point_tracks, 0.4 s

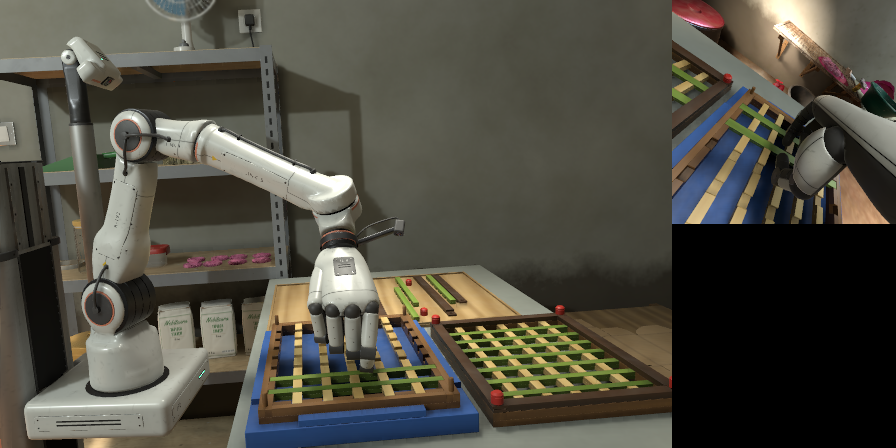R 45 231 862, 8 99 14, 5 14 -99, 6, tips 24 47 155, 25 86 157, 9 64 90, -14 60 81, -31 59 73. Base. Camera 1171, -6 -99 -14
0: (357.4, 293.9, 0.845)
1: (361.8, 362.7, 0.875)
2: (363.4, 369.2, 0.849)
3: (0.024, 0.047, 0.155)
4: (0.025, 0.086, 0.157)
5: (0.009, 0.064, 0.090)
6: (-0.014, 0.060, 0.081)
7: (-0.031, 0.059, 0.073)
base: (0.000, 0.000, 0.000)

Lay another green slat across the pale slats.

0: (348.9, 260.2, 0.890)
1: (350.2, 325.0, 0.929)
2: (356.8, 332.8, 0.890)
3: (0.024, 0.034, 0.155)
4: (0.024, 0.098, 0.156)
5: (0.008, 0.062, 0.104)
6: (-0.014, 0.057, 0.090)
7: (-0.030, 0.056, 0.081)
